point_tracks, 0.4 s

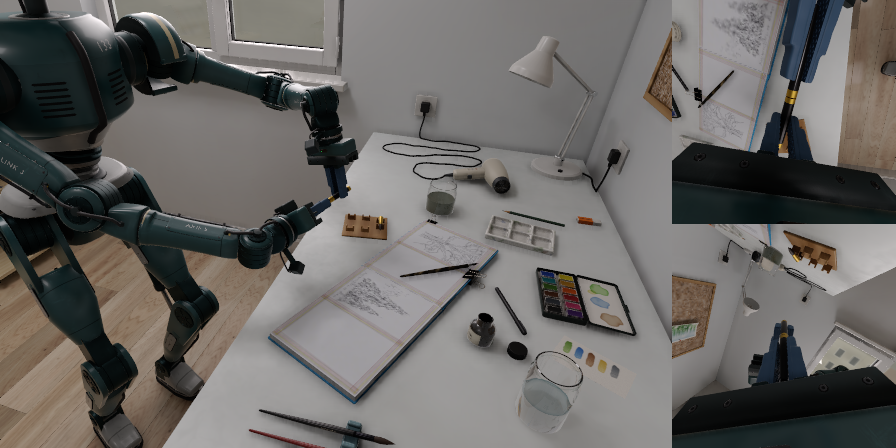R -31 -41 950, 58 -42 70, -66 27 70, 10. L 8 -74 996, 19 91 38, -79 -8 60, 12. Base. Camera 1368, 3 -85 -53
0: (285.4, 227.5, 0.866)
1: (325.6, 202.4, 0.939)
2: (316.9, 206.6, 0.961)
10: (328.1, 140.7, 0.951)
11: (333.0, 190.9, 1.006)
12: (343.9, 191.5, 0.986)
base: (0.000, 0.000, 0.000)

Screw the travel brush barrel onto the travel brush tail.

0: (285.1, 227.2, 0.866)
1: (324.4, 206.8, 0.947)
2: (317.5, 202.2, 0.954)
10: (328.1, 140.8, 0.950)
11: (335.1, 191.2, 1.002)
12: (342.0, 191.5, 0.989)
